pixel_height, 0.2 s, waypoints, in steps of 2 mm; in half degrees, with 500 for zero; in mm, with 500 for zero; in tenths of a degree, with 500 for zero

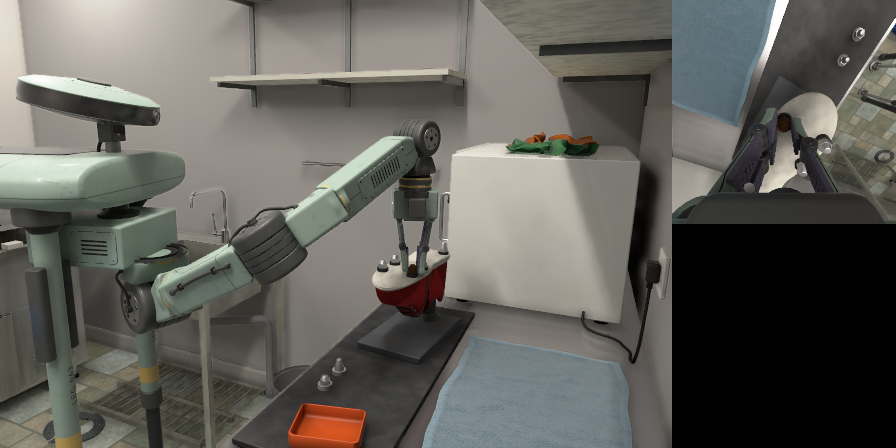R 155 287 986, 1 100 0, -100 1 4, 17. Base. Camera 1406, 0 21 98, 100 0 0

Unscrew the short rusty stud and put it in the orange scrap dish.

R412262559500444500495 B500500500
